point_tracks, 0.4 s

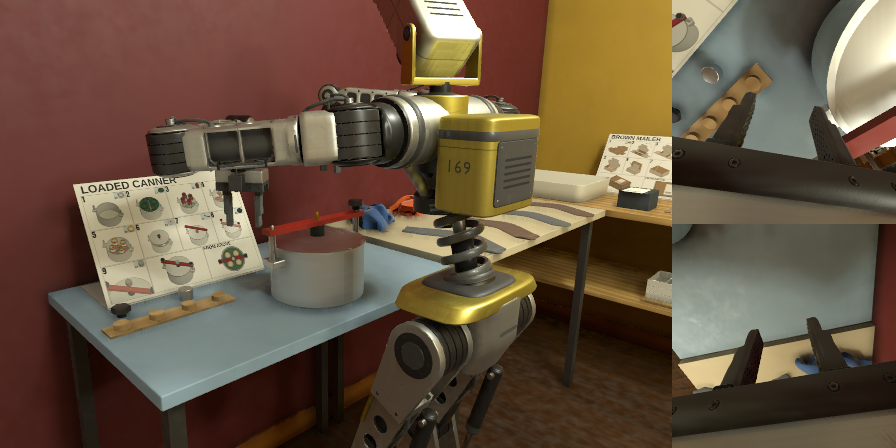R -16 -166 1523, -1 97 24, -69 -18 70, 48. L -212 -7 1189, 0 97 25, 98 4 -17, 58. Base. Camera 469, 0 -97 -24
0: (329.6, 125.8, 1.494)
1: (337.4, 168.2, 1.499)
2: (321.8, 165.8, 1.547)
10: (240.7, 168.2, 1.159)
11: (259.5, 220.6, 1.183)
12: (227.3, 219.3, 1.196)
base: (0.000, 0.000, 0.000)

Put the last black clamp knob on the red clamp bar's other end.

10: (193.1, 184.9, 1.123)
11: (214.5, 236.8, 1.161)
12: (178.4, 238.9, 1.144)
